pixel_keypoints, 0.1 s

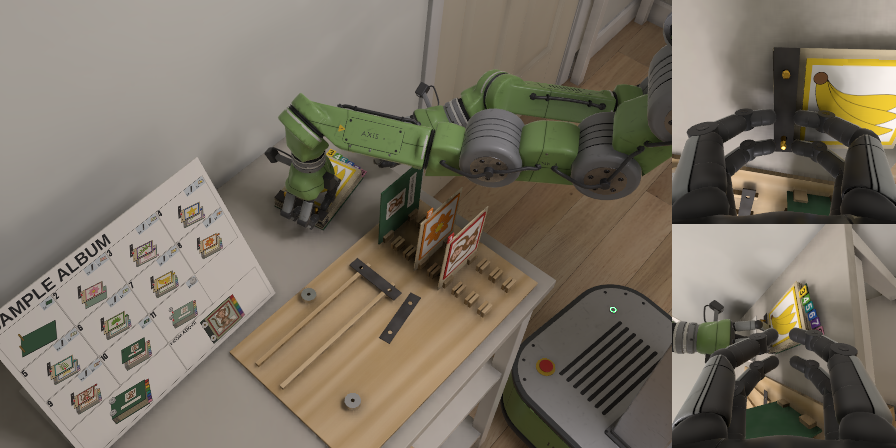R 84 -138 1539, -87 40 28, 37 16 92, 11, tips 19 -13 147, 18 14 147, -18 14 146, -18 -14 147. L -46 -23 1525, 1 58 81, 52 -70 50, 16, tips 18 16 130, 18 -16 131, -18 -16 130, -18 16 130. Base. Camera 1236, -1 -59 -80

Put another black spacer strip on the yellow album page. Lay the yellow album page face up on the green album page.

R607347496551391496553393490t500505499i500493497m500494498r500507497 L473422500479473499471489501 B500500500
